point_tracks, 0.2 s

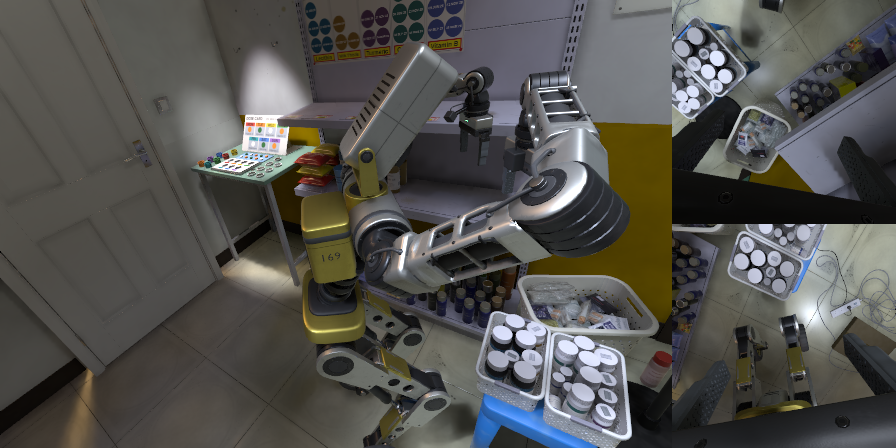R 381 -47 640, 15 83 53, 9 53 -85, 110. L 415 -212 961, 15 83 53, -9 -53 85, 110. Base. Camera 1448, -15 -83 -53
0: (533.7, 142.3, 0.576)
1: (505.5, 185.9, 0.695)
2: (543.7, 215.9, 0.585)
10: (474.6, 113.2, 0.897)
11: (462.2, 146.5, 1.016)
12: (481.6, 161.0, 0.906)
base: (0.000, 0.000, 0.000)

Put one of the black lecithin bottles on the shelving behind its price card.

0: (532.5, 149.0, 0.583)
1: (504.7, 191.1, 0.702)
2: (542.3, 221.7, 0.592)
10: (474.2, 117.7, 0.904)
11: (461.9, 150.3, 1.023)
12: (481.2, 165.2, 0.912)
